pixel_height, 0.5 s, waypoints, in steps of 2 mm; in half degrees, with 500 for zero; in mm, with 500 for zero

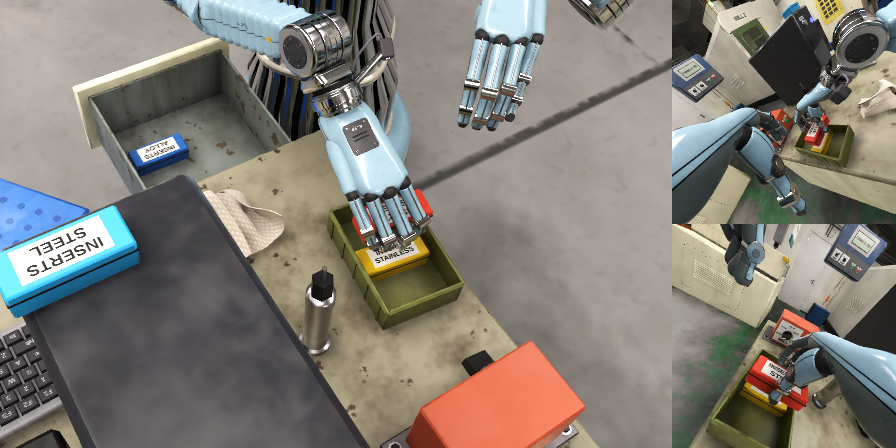R 139 811 577, 15 98 9, 44 2 -90, 40, tips 19 62 128, 30 118 128, 8 117 128, -12 116 122, -28 130 106. L 242 686 705, 0 100 0, 21 0 98, 108, tips 16 -23 126, 25 -155 127, 6 -155 127, -11 -156 122, -28 -156 103. Camera 1614, 7 82 56, 100 -8 0

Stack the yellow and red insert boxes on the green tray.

R395226398499502500485t500510499i499494499m500495499r500494499l501500500 L476081464500500500500
